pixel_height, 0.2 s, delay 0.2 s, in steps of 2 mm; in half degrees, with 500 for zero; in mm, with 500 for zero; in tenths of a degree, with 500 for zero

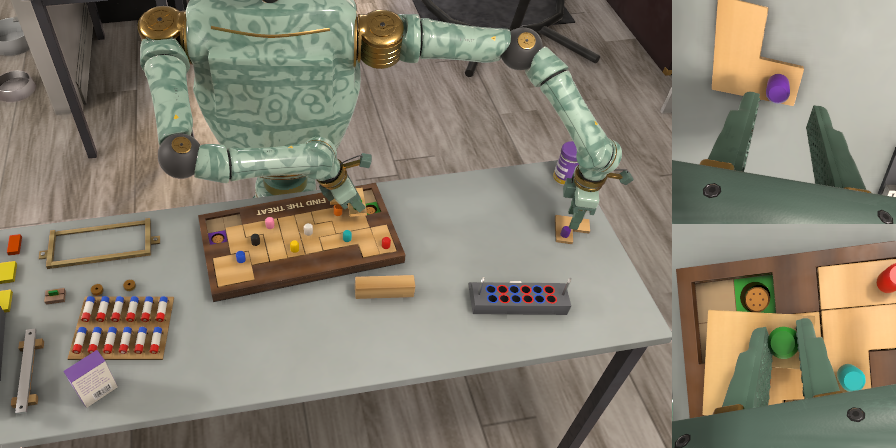R 59 1230 1119, 45 88 17, 36 0 -93, 20. L 581 1248 1090, 1 100 0, -18 0 -98, 37. Base. Camera 2195, 0 76 65, 100 -1 0

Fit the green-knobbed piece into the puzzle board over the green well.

R370190479500483499480 L573216473 B500500500
